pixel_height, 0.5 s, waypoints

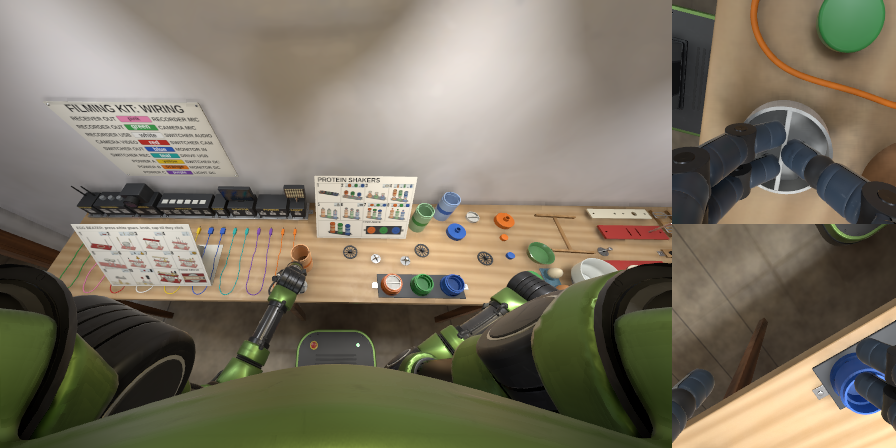R 520 755 93, 0 100 0, -88 0 48, 88, tips 0 -53 145, 12 52 147, -12 52 147. L -151 932 252, 1 100 -8, -14 9 99, 0, tips 0 7 145, 12 -7 146, -12 -9 146. Base. Camera 955, 0 86 51, 100 0 0

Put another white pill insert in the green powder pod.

R502320200500500500501t500500500i500501500m500500500 L294276138t500488494i500510496m500510496 B500500500
